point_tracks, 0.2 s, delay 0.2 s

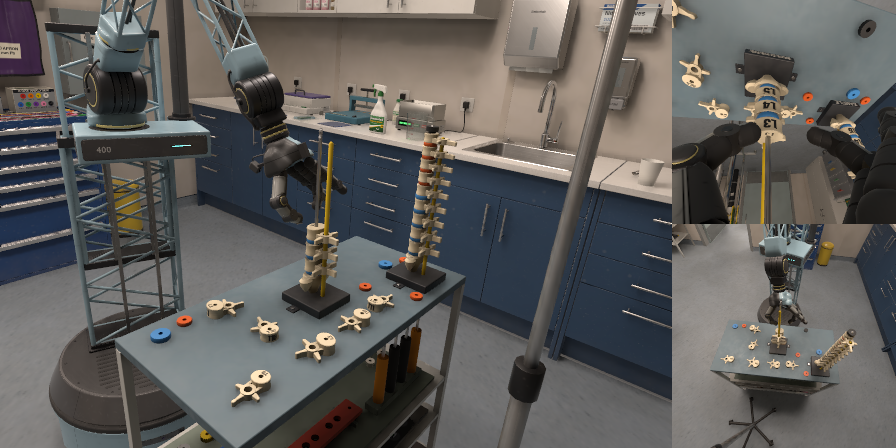R -64 -25 1028, 36 91 22, 50 -39 77, 54, tips 0 -39 163, 30 115 164, 0 38 164, -30 119 162. Camera 557, 6 -93 -36
0: (286.4, 162.7, 1.001)
1: (297.6, 218.1, 0.999)
2: (315.3, 206.1, 1.056)
3: (0.000, -0.039, 0.163)
4: (0.030, 0.115, 0.164)
5: (0.000, 0.038, 0.164)
6: (-0.030, 0.119, 0.162)

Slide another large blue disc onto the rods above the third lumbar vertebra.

0: (305.6, 149.7, 1.030)
1: (307.9, 204.6, 1.040)
2: (325.2, 194.2, 1.096)
3: (0.000, -0.039, 0.162)
4: (0.030, 0.125, 0.157)
5: (0.000, 0.037, 0.164)
6: (-0.030, 0.124, 0.158)
